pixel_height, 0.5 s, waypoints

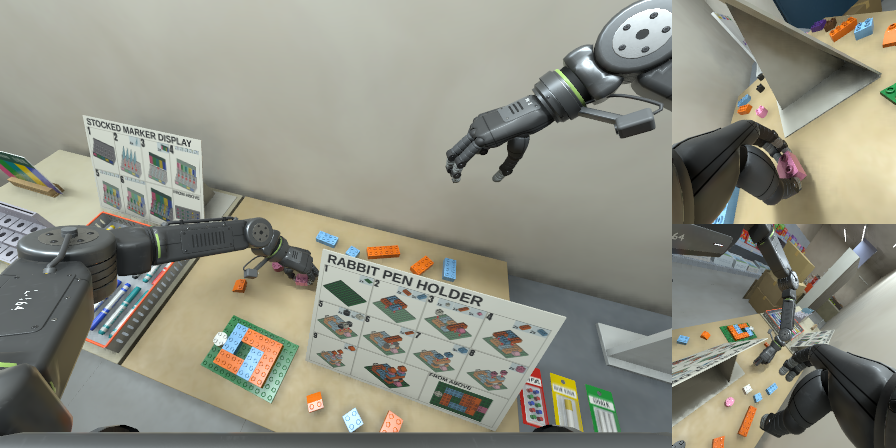R 219 283 320, -1 100 0, -100 -1 7, 51, tips 13 7 105, 20 71 105, 6 71 105, -8 34 56, -18 33 50. L -92 662 334, -1 100 0, -99 -1 11, 26, tips 13 -21 104, 20 -60 105, 5 -59 105, -9 -36 47, -18 -35 43. Base. Head 0 52. Camera 704, 0 79 62, 100 0 0

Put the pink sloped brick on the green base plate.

R476173422500498499501t500500500m500500500r500500500l500500500 L286288057499430499485t502476492i499513497m500513496r500500500l501501500 B500500500 E505505
